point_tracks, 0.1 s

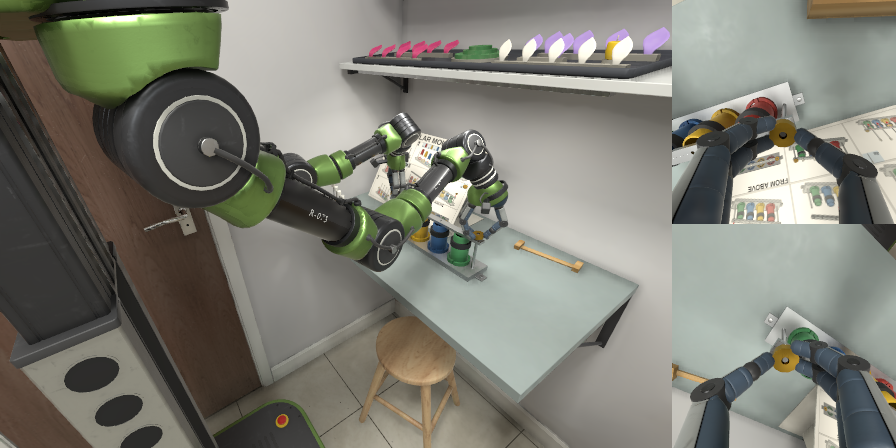R 377 24 850, 6 85 52, -95 -12 30, 18, tips 0 -19 143, 12 16 145, -12 18 145. L 200 -110 1098, 8 86 50, -16 -49 86, 19, tips 0 19 143, 12 -17 145, -12 -16 145. Base. Camera 1484, -8 -85 -52
0: (486.7, 191.2, 0.787)
1: (486.0, 233.2, 0.844)
2: (470.3, 231.3, 0.856)
3: (0.000, -0.019, 0.143)
4: (0.012, 0.016, 0.145)
5: (-0.012, 0.018, 0.145)
10: (394.5, 156.5, 1.038)
11: (392.1, 188.4, 1.115)
12: (395.7, 192.9, 1.081)
13: (0.000, 0.019, 0.143)
14: (0.012, -0.017, 0.145)
15: (-0.012, -0.016, 0.145)
base: (0.000, 0.000, 0.000)

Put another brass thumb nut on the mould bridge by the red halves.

0: (486.1, 190.8, 0.787)
1: (482.4, 234.0, 0.840)
2: (474.8, 230.1, 0.858)
3: (0.000, -0.008, 0.138)
4: (0.012, 0.007, 0.141)
5: (-0.012, 0.007, 0.141)
10: (394.6, 156.1, 1.036)
11: (395.2, 188.7, 1.106)
12: (392.5, 191.5, 1.089)
13: (0.000, 0.009, 0.140)
14: (0.012, -0.009, 0.143)
15: (-0.012, -0.009, 0.143)
